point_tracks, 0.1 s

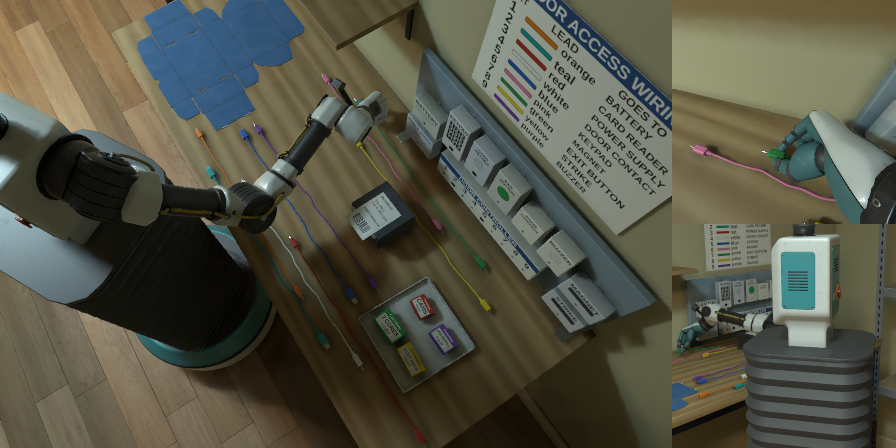R 71 -327 1387, -27 -15 95, 84 -52 16, 1, tips 15 35 125, 16 59 126, 6 44 64, -10 41 57, -21 40 52. Base. Camera 1216, -5 -36 -93
0: (376.3, 100.6, 1.273)
1: (357.7, 106.1, 1.385)
2: (364.1, 102.4, 1.389)
3: (0.015, 0.035, 0.125)
4: (0.016, 0.059, 0.126)
5: (0.006, 0.044, 0.064)
6: (-0.010, 0.041, 0.057)
7: (-0.021, 0.040, 0.052)
base: (0.000, 0.000, 0.000)

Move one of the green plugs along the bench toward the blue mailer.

0: (368.8, 86.2, 1.263)
1: (350.8, 92.7, 1.375)
2: (356.9, 89.2, 1.378)
3: (0.015, 0.044, 0.123)
4: (0.017, 0.051, 0.123)
5: (0.006, 0.045, 0.064)
6: (-0.010, 0.042, 0.057)
